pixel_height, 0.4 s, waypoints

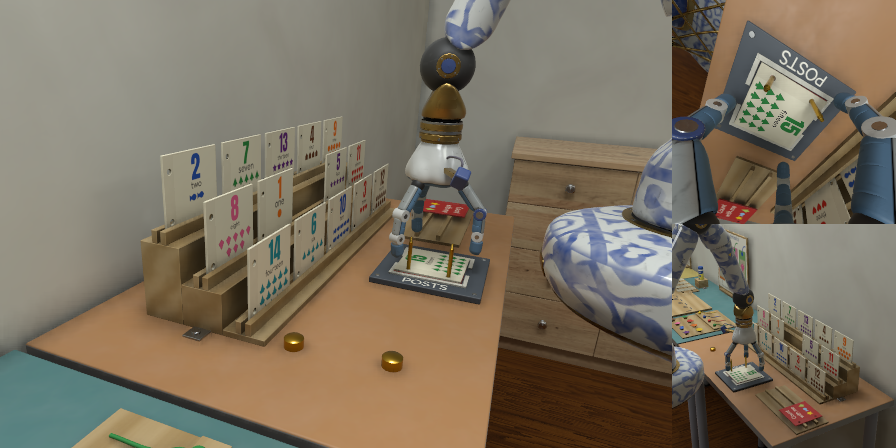R 156 245 689, 1 100 1, -93 1 37, 120, tips 0 -68 147, 60 34 147, -59 33 148. Base. Camera 301, 1 31 95, 100 -5 0

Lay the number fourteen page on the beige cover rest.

R395212108500500500470t500513499i483491499m514493499 B500500500
